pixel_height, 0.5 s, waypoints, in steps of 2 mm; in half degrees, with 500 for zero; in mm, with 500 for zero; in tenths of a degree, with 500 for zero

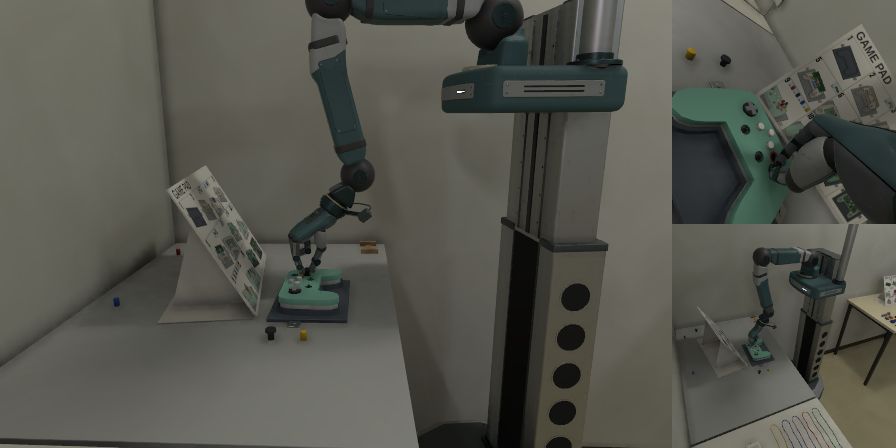R -69 337 1008, -5 99 15, -96 0 -28, 0, tips 15 36 124, 16 57 126, 6 45 63. Base. Camera 1178, 0 23 97, 100 1 0

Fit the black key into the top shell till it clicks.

R305268417480530497499t502511496i501489496m500500501 B500500500
